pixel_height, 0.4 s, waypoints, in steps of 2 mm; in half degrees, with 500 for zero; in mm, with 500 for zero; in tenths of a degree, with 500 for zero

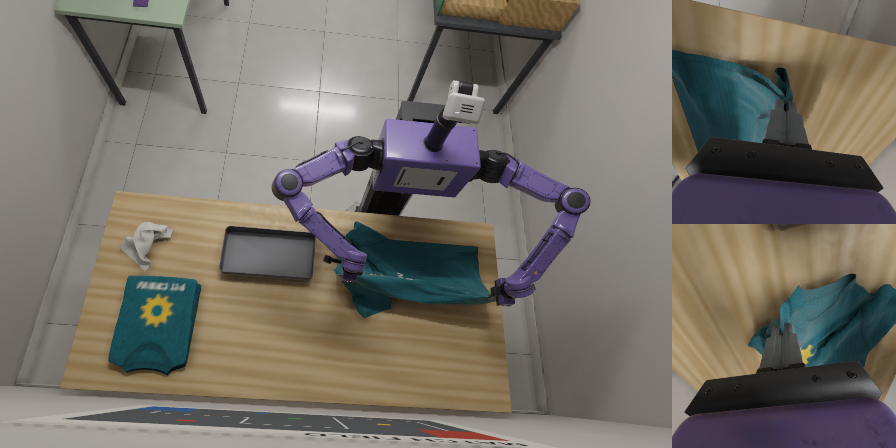R 190 1523 397, 0 100 -1, 9 1 100, 4. L 765 1524 325, 0 100 -1, -6 -1 -100, 4. Base. Camera 2479, 9 92 37, 100 -10 0

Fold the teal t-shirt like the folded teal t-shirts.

R345264515501496500496 L501281515501498499499 B500500500
